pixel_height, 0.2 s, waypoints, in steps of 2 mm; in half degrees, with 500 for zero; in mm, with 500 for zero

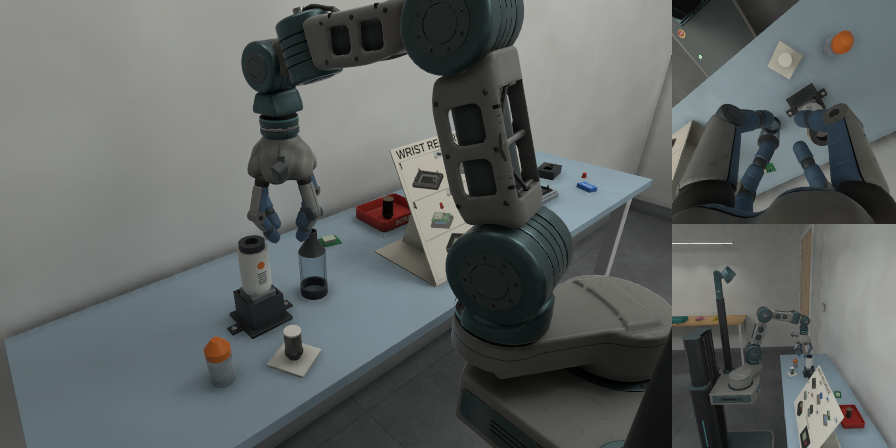R -91 355 678, 0 100 0, -76 0 65, 44, tips 0 -32 158, 32 0 157, 0 32 158, -32 0 157. Camera 1322, -1 46 89, 100 3 0

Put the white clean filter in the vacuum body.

R285244478500492500499t500500500i500500500m500500500r500500500
